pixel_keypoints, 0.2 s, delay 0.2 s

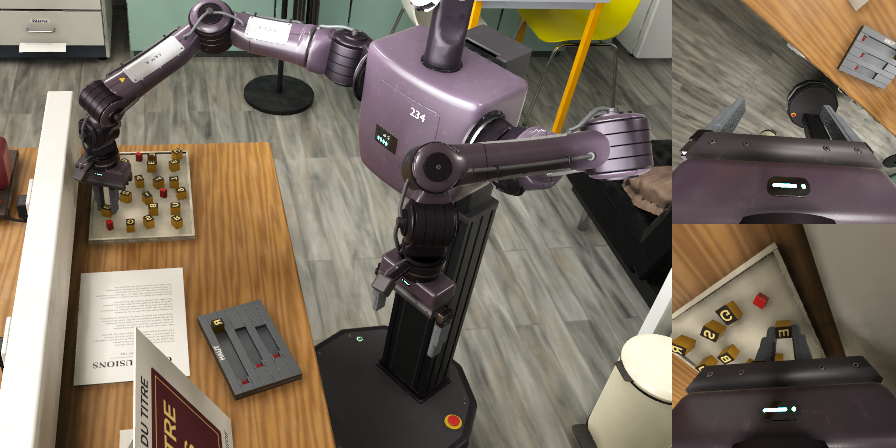R -517 -41 1808, -10 76 64, -97 -21 10, 22. L 109 157 1241, -10 76 64, -67 -53 53, 110. Base. Camera 2029, 10 -76 -64

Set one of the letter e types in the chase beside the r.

R268404497276469498268467497 L581565500540612500599686500 B500500500
